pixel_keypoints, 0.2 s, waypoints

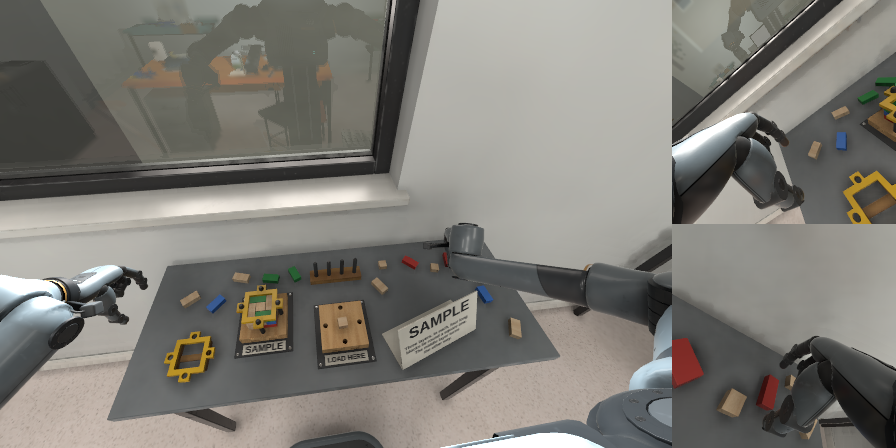R 368 93 831, 22 69 69, 26 -72 64, 46, tips 17 4 124, 27 89 125, 6 44 75, -13 40 67. L -445 166 560, 1 68 73, 12 72 -68, 41, tips 16 -7 123, 27 -85 125, 6 -44 75, -13 -40 67. Base. Camera 1517, 0 -69 -72

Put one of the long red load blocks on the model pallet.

R616505503613557499612529506t500500500i500500500m500500501r500500500 L257567500288635496302592504t500501500i499500500m500500500r500500499 B500500500
